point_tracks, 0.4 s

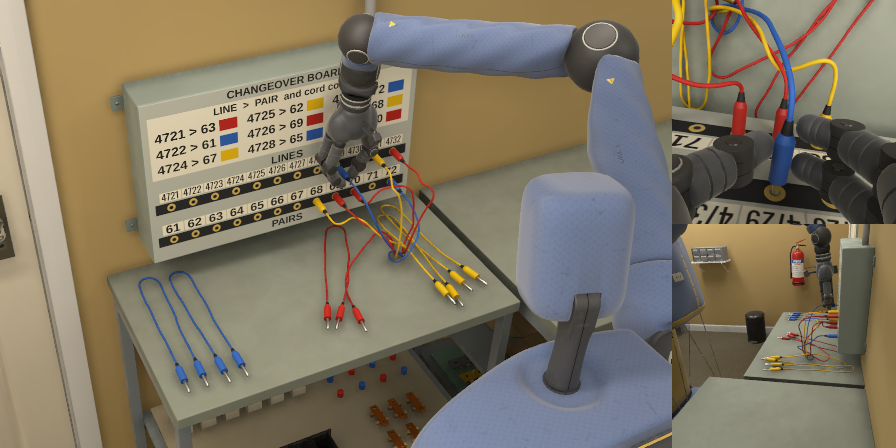R 20 -106 1983, -10 73 68, -84 30 -45, 13, tips 0 -19 176, 15 18 178, -15 16 177. Base. Camera 1312, 3 -80 -60
0: (350.8, 126.6, 1.901)
1: (351.0, 170.0, 1.990)
2: (337.7, 174.4, 1.976)
3: (0.000, -0.019, 0.176)
4: (0.015, 0.018, 0.178)
5: (-0.015, 0.016, 0.177)
base: (0.000, 0.000, 0.000)

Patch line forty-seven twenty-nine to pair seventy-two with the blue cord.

0: (350.7, 126.3, 1.901)
1: (350.8, 169.8, 1.990)
2: (337.9, 174.1, 1.975)
3: (0.000, -0.020, 0.176)
4: (0.015, 0.010, 0.178)
5: (-0.015, 0.017, 0.178)
